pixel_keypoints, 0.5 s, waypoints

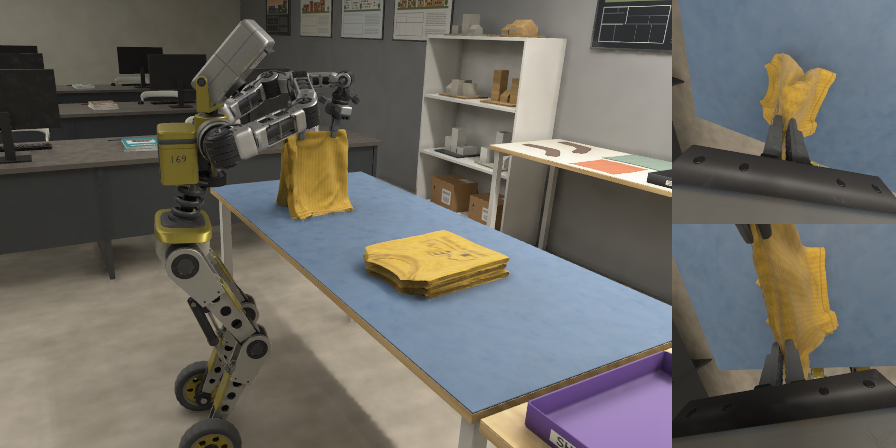R -130 -323 2054, -2 85 53, 50 47 -73, 6. L -14 -342 2118, -23 88 41, 49 47 -73, 7. Base. Camera 646, 3 -95 -32

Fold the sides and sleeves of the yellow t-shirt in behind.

R465299485464345484466347488 L506296485498344489497342485 B500500500
